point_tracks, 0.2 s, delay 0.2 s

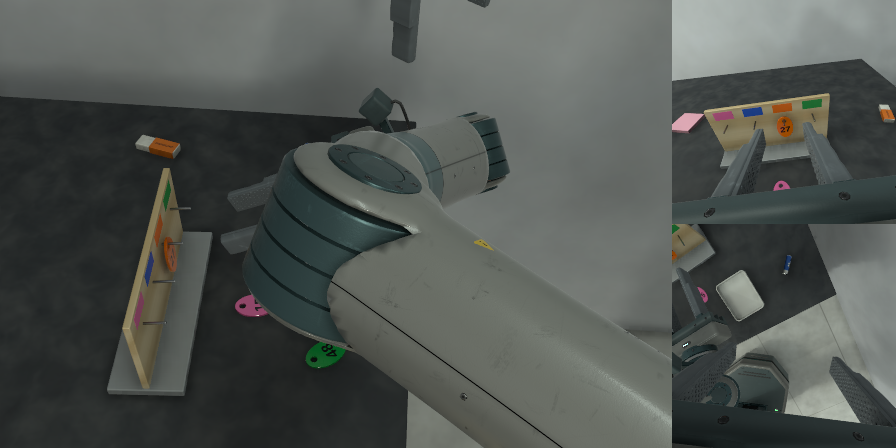R 115 -219 829, 0 68 73, 65 -56 52, 128. L -106 -4 850, -92 25 31, 3 -74 67, 52. Camera 752, 0 -68 -73
0: (455.6, -91.5, 0.741)
1: (400.4, 48.8, 0.791)
2: (481.0, -9.5, 0.868)
10: (338.5, 190.6, 0.812)
11: (241.4, 195.7, 0.874)
12: (234.1, 244.2, 0.826)

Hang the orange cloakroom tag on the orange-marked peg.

0: (455.3, -91.3, 0.742)
1: (400.2, 48.9, 0.792)
2: (480.7, -9.4, 0.868)
10: (340.2, 188.6, 0.811)
11: (242.6, 194.0, 0.872)
12: (235.5, 242.4, 0.824)
